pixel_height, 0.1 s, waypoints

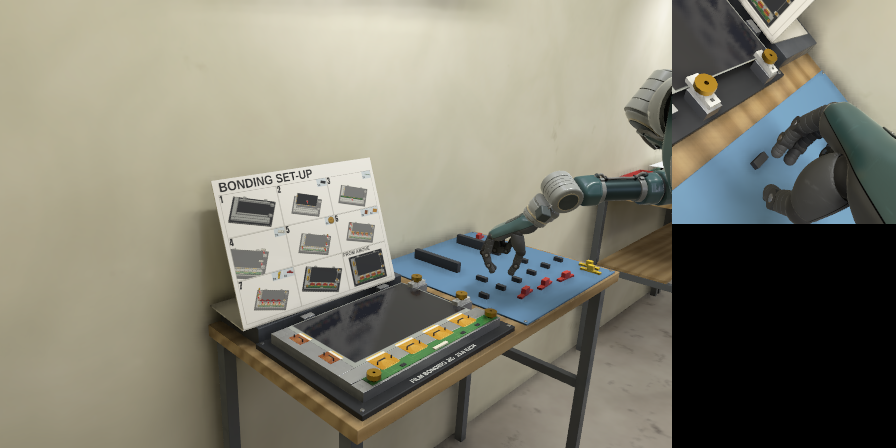R 392 480 1192, 0 100 1, -87 -1 49, 27, tips 15 26 124, 24 67 125, 7 68 125, -10 40 66, -21 39 59. Base. Camera 565, 0 30 95, 100 -1 0

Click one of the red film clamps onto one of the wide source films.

R520264085500516500501t500500500i500500500m500501500r501500500l500500500 B500500500
